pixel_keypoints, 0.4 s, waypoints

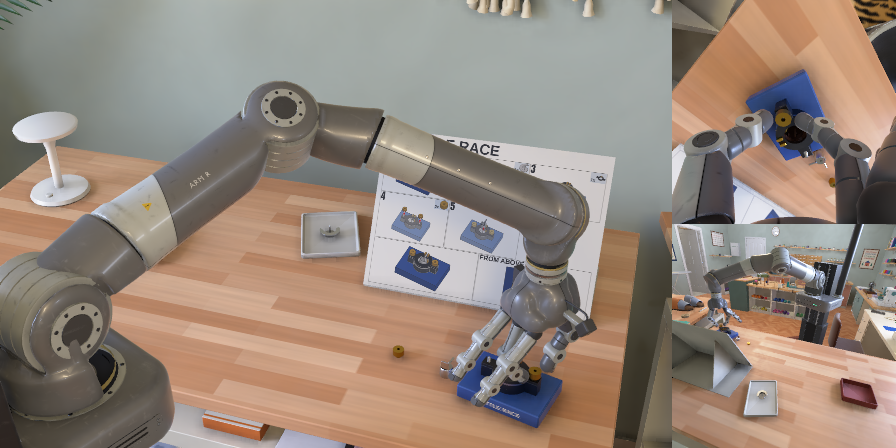R 309 220 1374, 4 84 54, -89 27 -36, 25, tips 0 -25 176, 30 125 157, 0 23 178, -30 125 157. Base. Camera 1013, -3 -84 -54

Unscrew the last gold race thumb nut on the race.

R703620500708715490685707511t500504500i500499500m500495500r500499501 B500500500
